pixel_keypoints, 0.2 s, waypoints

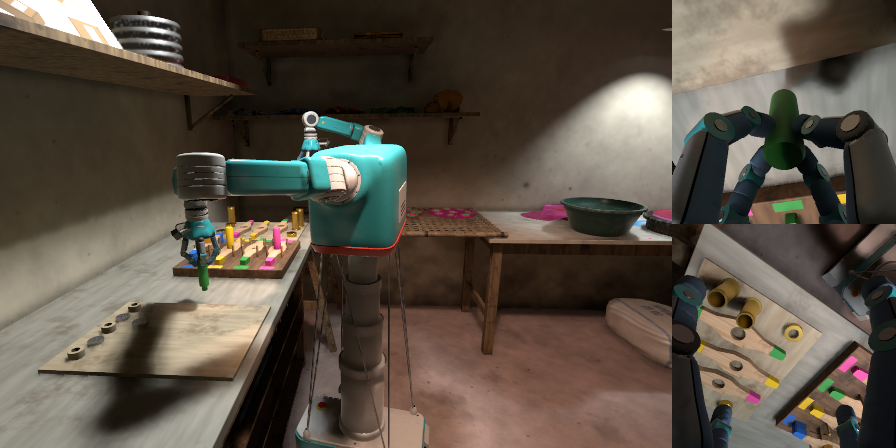R -112 -258 1759, 1 97 25, -27 24 -93, 126, tips 0 -73 123, 72 0 123, 0 72 123, -72 0 123. L -379 108 1087, 2 97 25, -89 13 -44, 20, tips 0 17 121, 17 0 121, 0 -17 121, -17 0 121. Base. Camera 499, -1 -97 -25

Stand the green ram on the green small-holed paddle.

R474375500 L363479505363541508372540502t500483489i473500483m500527483r527500483 B501500500
